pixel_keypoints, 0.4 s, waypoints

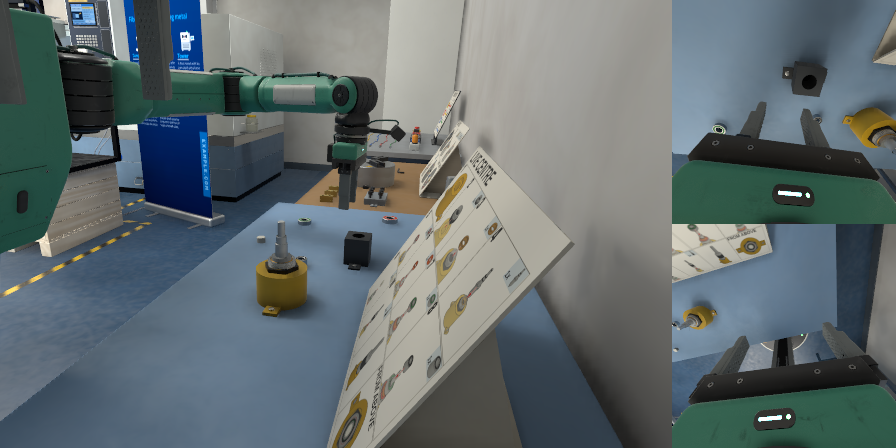R -153 -90 264, -3 95 31, -26 29 -92, 110. L 24 -50 873, -5 95 32, -26 29 -92, 52. Base. Camera 345, 4 -95 -32

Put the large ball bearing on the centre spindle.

R228071500 L540393650533474648539462643 B500500500
